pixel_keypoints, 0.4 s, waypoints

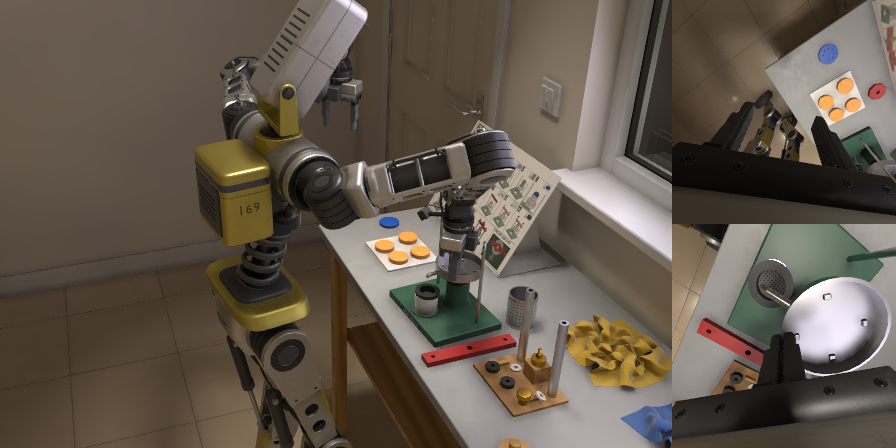R 269 114 1739, 0 88 48, 38 -45 81, 3. L 11 -272 2053, 1 88 48, 90 21 -39, 70. Base. Camera 1074, -1 -88 -48

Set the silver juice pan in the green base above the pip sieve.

R620519507614589508616583505 L503285500
